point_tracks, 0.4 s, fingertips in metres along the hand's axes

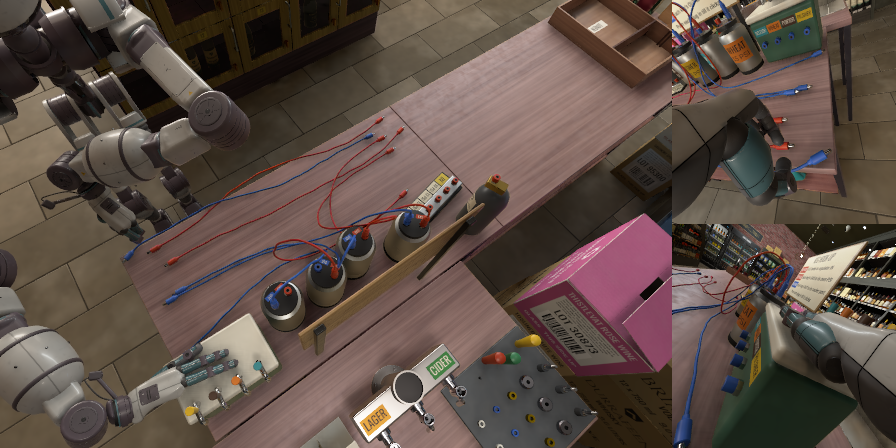R -355 394 976, 39 20 90, 84 -49 -26, 35, tips 72 128 92, 38 178 119, 6 189 126. L -639 38 1168, -11 51 85, -88 -44 15, 10, tips 24 -37 133, 26 -80 135, 9 -54 92. Base. Camera 1184, 4 -40 -91
0: (160.1, 384.1, 0.868)
1: (189.7, 379.5, 0.983)
2: (205.5, 371.3, 0.969)
3 thumb: (0.072, 0.128, 0.092)
4 index: (0.038, 0.178, 0.119)
5 middle: (0.006, 0.189, 0.126)
10: (113.2, 214.6, 1.065)
11: (124.4, 233.0, 1.170)
12: (132.2, 237.4, 1.165)
13 thumb: (0.024, -0.037, 0.133)
14 index: (0.026, -0.080, 0.135)
15 middle: (0.009, -0.054, 0.092)
base: (0.000, 0.000, 0.000)

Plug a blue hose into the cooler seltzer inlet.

0: (160.4, 384.3, 0.870)
1: (189.9, 379.7, 0.985)
2: (205.7, 371.6, 0.971)
3 thumb: (0.073, 0.128, 0.092)
4 index: (0.038, 0.177, 0.120)
10: (113.3, 214.7, 1.065)
11: (124.4, 233.0, 1.170)
12: (132.2, 237.4, 1.165)
13 thumb: (0.024, -0.036, 0.133)
14 index: (0.025, -0.080, 0.135)
